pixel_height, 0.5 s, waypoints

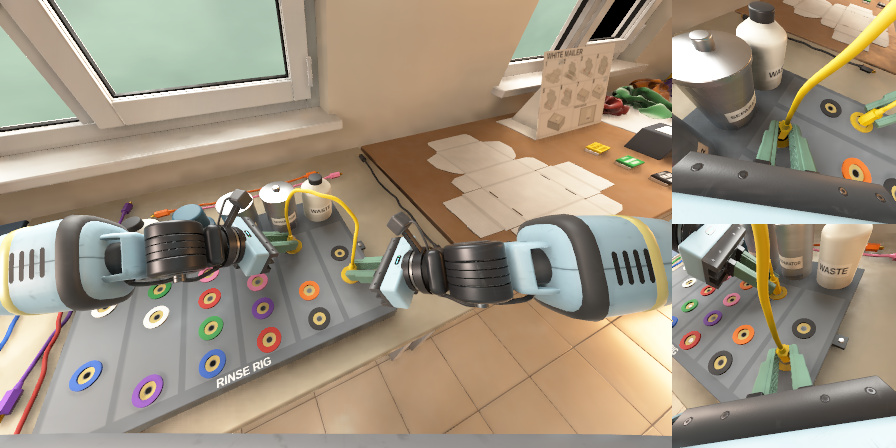R 39 385 228, -68 63 38, 46 -3 89, 16. L -103 384 298, 58 61 54, 65 4 -76, 16. Base. Head 0 48. Camera 443, 0 74 67, 100 0 0

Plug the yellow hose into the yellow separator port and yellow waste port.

R354275034496501496484 L289248034495500503484 B500500500 E500500
